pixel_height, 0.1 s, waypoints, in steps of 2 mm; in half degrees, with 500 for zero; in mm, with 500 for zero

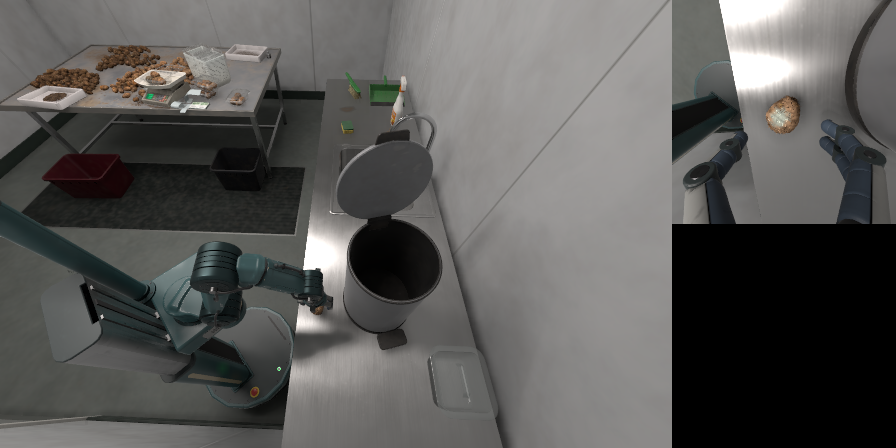R -64 834 256, 0 100 9, 100 0 -6, 73, tips 0 -44 122, 10 43 123, -10 43 123. Camera 1824, 0 82 58, 100 0 0

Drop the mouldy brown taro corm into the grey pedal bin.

R316305479500501500501t500500500i500500500m500500500
